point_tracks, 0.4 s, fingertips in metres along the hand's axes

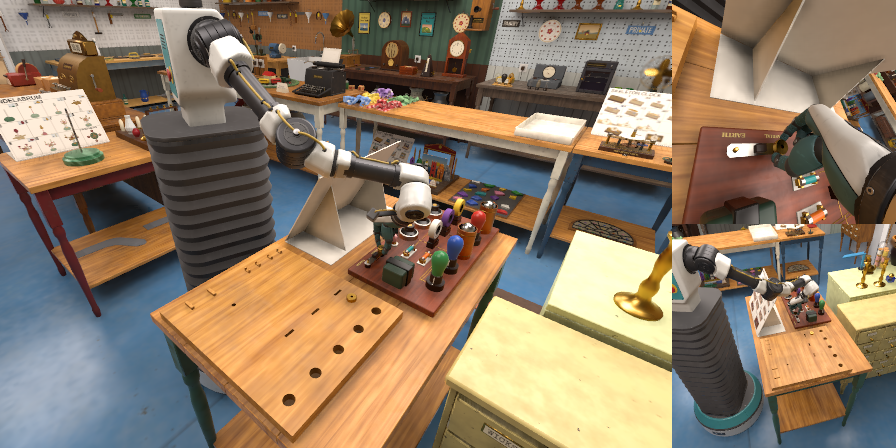R 133 66 994, -2 86 52, -36 -49 80, 12, tips 16 28 124, 15 66 126, 7 45 70, -10 42 62, -22 41 56. Base. Camera 597, 1 -86 -51
0: (384.8, 209.6, 0.932)
1: (383.7, 249.0, 0.982)
2: (378.5, 243.0, 1.007)
3 thumb: (0.016, 0.028, 0.124)
4 index: (0.015, 0.066, 0.126)
5 middle: (0.007, 0.045, 0.070)
6 ring: (-0.010, 0.042, 0.062)
7 little: (-0.022, 0.041, 0.056)
base: (0.000, 0.000, 0.000)

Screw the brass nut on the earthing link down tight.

0: (384.7, 209.7, 0.932)
1: (383.4, 248.8, 0.982)
2: (378.7, 243.2, 1.006)
3 thumb: (0.000, 0.031, 0.124)
4 index: (0.029, 0.063, 0.125)
7 little: (-0.021, 0.041, 0.055)
